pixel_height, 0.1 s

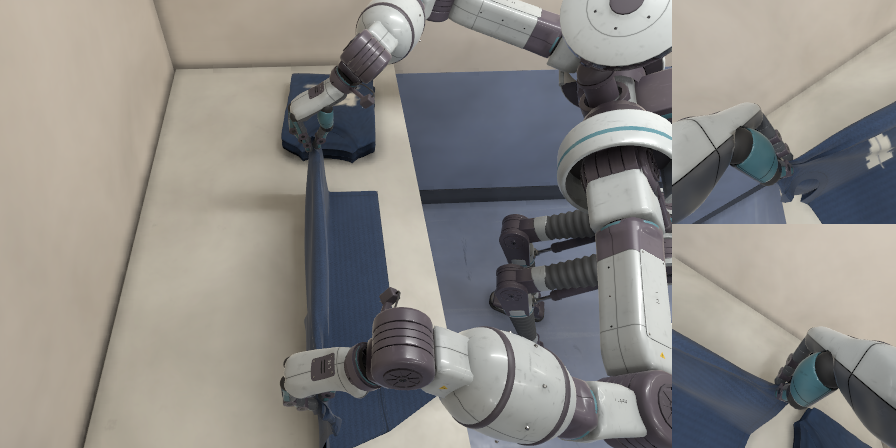R -57 825 878, -3 100 0, -100 -3 -5, 0, tips 21 45 154, 30 63 155, 7 61 154. L -31 827 276, -2 100 -1, 100 2 5, 0, tips 21 -44 154, 30 -63 155, 6 -62 155. Base. Camera 1049, 0 79 61, 100 0 0

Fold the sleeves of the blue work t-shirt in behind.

R316136242500500499500t504533486i499476489m500490495 L323388240500500499500t504464485i498523489m501511494
